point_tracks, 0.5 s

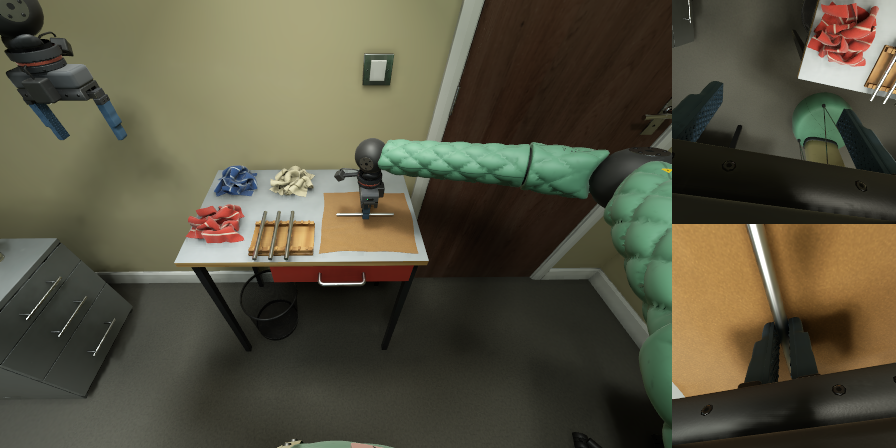R 93 -34 868, 0 69 72, -1 -72 69, 11. L -502 -187 563, 0 69 72, 100 0 0, 110. Base. Head 0 46. Camera 1418, 0 -69 -72
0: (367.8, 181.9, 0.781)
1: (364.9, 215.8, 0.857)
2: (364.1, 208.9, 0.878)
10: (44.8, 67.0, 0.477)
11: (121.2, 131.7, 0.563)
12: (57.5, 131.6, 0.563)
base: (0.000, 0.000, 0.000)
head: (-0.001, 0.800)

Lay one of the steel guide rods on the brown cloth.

0: (367.8, 180.2, 0.775)
1: (365.1, 216.1, 0.847)
2: (363.9, 205.7, 0.879)
10: (45.0, 67.1, 0.477)
11: (121.3, 131.7, 0.564)
12: (57.6, 131.6, 0.563)
